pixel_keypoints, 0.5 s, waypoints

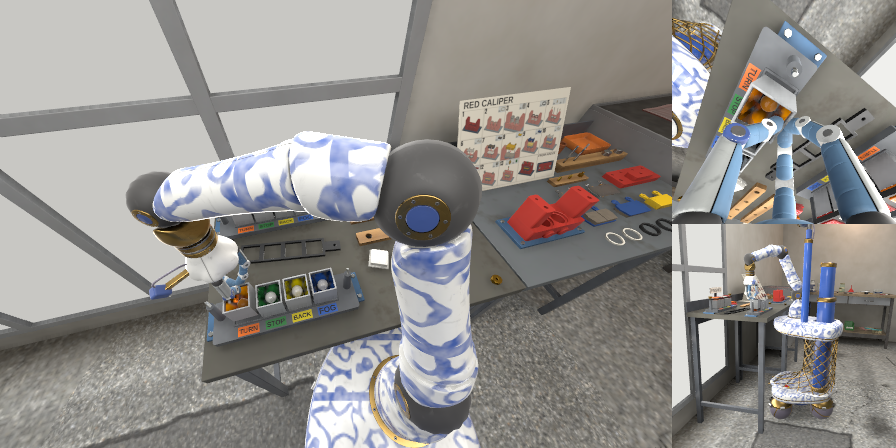R -215 130 508, 7 65 76, -31 -71 63, 0, tips 0 -9 147, 5 5 145, -5 4 146. Base. Head 0 50. Camera 1440, 0 -64 -77

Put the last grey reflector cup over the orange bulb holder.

R375551520402601516401584524t500516491i482488487m518488486
